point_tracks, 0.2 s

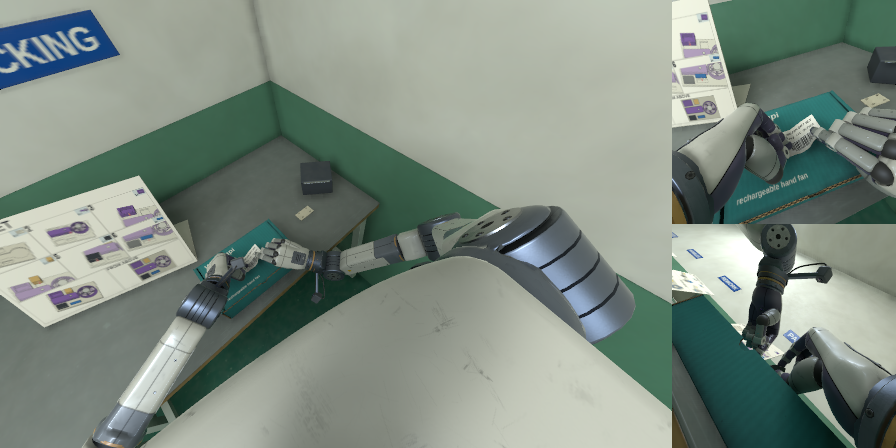R -222 90 692, -91 -13 40, -36 -25 -90, 0, tips 16 38 124, 16 56 125, 7 44 67, -10 42 59, -22 40 54. L -271 125 689, 31 18 93, 69 63 -35, 0, tips 21 -44 80, 17 -46 124, 6 -44 74, -10 -40 66, -23 -39 60. Base. Camera 1517, 0 -56 -83
0: (294.0, 261.3, 0.644)
1: (262.3, 253.9, 0.701)
2: (257.9, 253.0, 0.683)
3: (0.016, 0.038, 0.124)
4: (0.016, 0.056, 0.125)
5: (0.007, 0.044, 0.067)
6: (-0.010, 0.042, 0.059)
7: (-0.022, 0.040, 0.054)
10: (210.6, 264.4, 0.577)
11: (245.2, 267.5, 0.686)
12: (241.5, 262.8, 0.693)
13: (0.021, -0.044, 0.080)
14: (0.017, -0.046, 0.124)
15: (0.006, -0.044, 0.074)
16: (-0.010, -0.040, 0.066)
17: (-0.023, -0.039, 0.060)
base: (0.000, 0.000, 0.000)

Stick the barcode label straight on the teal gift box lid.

0: (294.9, 260.4, 0.646)
1: (263.3, 253.1, 0.703)
2: (258.9, 252.1, 0.685)
3: (0.015, 0.038, 0.123)
4: (0.016, 0.057, 0.125)
6: (-0.010, 0.042, 0.058)
7: (-0.021, 0.040, 0.054)
10: (211.9, 265.1, 0.583)
11: (246.0, 268.5, 0.691)
12: (242.3, 263.9, 0.698)
14: (0.016, -0.055, 0.126)
16: (-0.010, -0.040, 0.067)
17: (-0.022, -0.039, 0.060)
